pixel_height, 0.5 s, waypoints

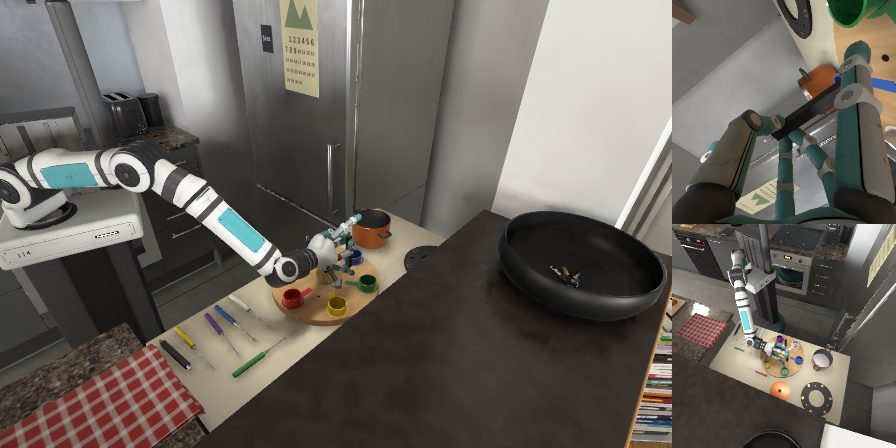R 35 642 881, 68 13 72, -73 3 68, 10, tips 0 -12 146, 98 -31 142, 6 12 146, -6 12 146, -89 -29 145. Base. Camera 809, 0 55 83, 100 0 0

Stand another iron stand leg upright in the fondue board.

R348241158505502499490t500523483i502499499m490483487r511482486l500500500 B500500500
